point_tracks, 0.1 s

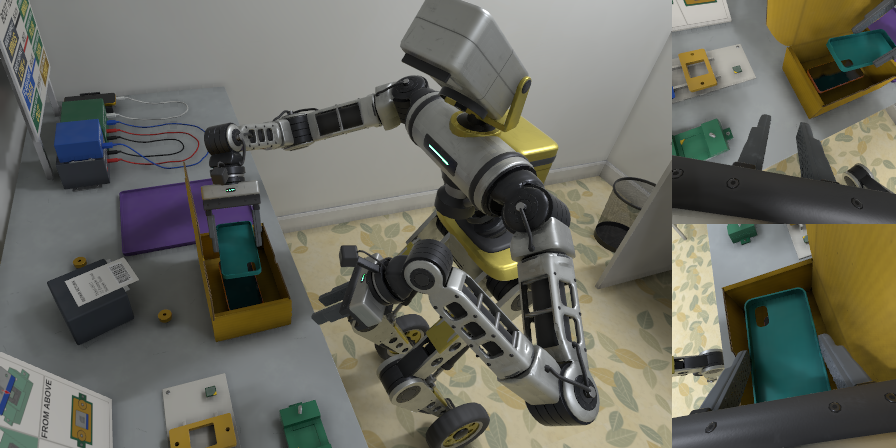R -199 39 1002, 12 99 5, -96 13 -24, 74. L -20 139 823, -72 38 58, 27 -62 74, 30. Base. Camera 817, 7 -75 -66
0: (228.4, 183.0, 0.997)
1: (259.5, 239.1, 1.013)
2: (212.4, 245.5, 0.991)
10: (378.8, 284.7, 0.753)
11: (327.3, 296.3, 0.841)
12: (318.7, 318.6, 0.805)
base: (0.000, 0.000, 0.000)

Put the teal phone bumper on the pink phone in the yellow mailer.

0: (226.4, 190.2, 0.983)
1: (257.9, 246.1, 1.001)
2: (214.6, 253.9, 0.977)
10: (378.9, 284.7, 0.753)
11: (327.3, 296.2, 0.841)
12: (318.8, 318.6, 0.805)
